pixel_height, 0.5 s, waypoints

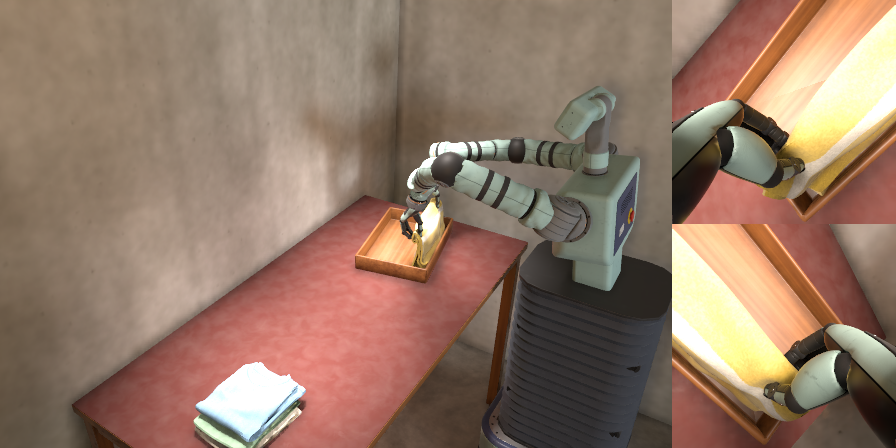R 332 1020 1897, 41 90 -15, -84 43 32, 6, tips 13 30 104, 18 48 104, 3 49 104. L 247 1020 1699, 39 90 -19, 81 -44 -39, 6, tips 14 -31 104, 17 -49 105, 3 -50 105. Base. Camera 1151, -1 50 87, 100 2 0

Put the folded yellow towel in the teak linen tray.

R425211102500500500494t502519492i499488495m500495498 L407240103500500500494t501480492i500512495m501506498
